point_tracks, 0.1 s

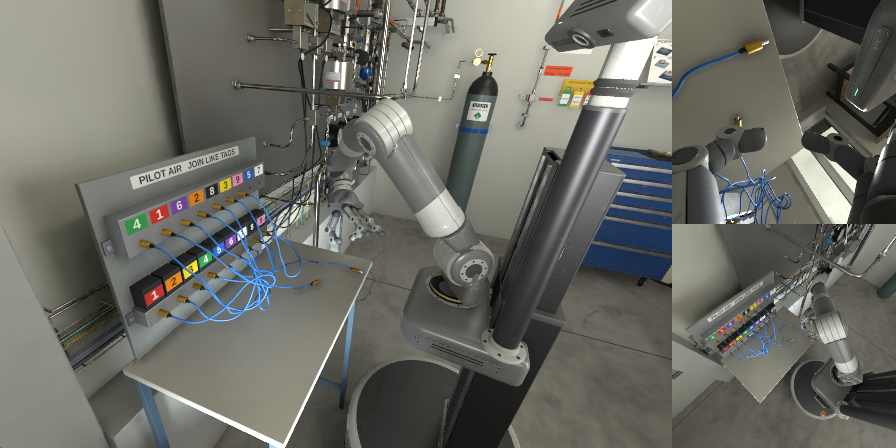R 31 60 982, 5 97 -22, 69 -19 -70, 37, tips 0 -31 158, 30 125 157, 0 30 160, -30 119 162. Camera 1353, 6 -89 -45
0: (342.6, 205.9, 1.009)
1: (338.5, 242.6, 1.002)
2: (351.0, 239.9, 0.962)
3: (0.000, -0.031, 0.158)
4: (0.030, 0.125, 0.157)
5: (0.000, 0.030, 0.160)
6: (-0.030, 0.119, 0.162)

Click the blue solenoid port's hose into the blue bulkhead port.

0: (346.7, 203.0, 1.008)
1: (344.2, 239.7, 1.010)
2: (358.9, 237.3, 0.978)
6: (-0.030, 0.123, 0.158)
